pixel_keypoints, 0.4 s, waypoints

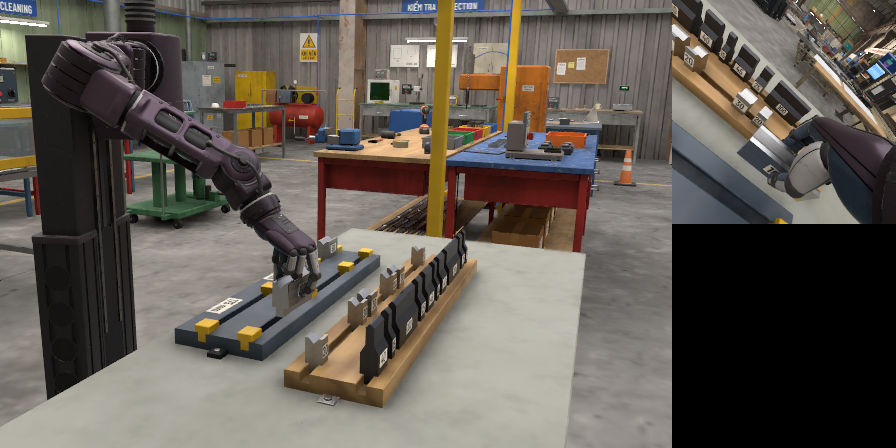R -64 98 984, -2 98 22, 92 11 -37, 20, tips 12 23 104, 20 56 106, 5 56 105, -9 35 47, -18 34 43. Base. Camera 404, 2 -98 -22

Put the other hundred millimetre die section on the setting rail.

R424465580418567575431571581t503529487i498483494m500486494r500500500l500500500 B500500500
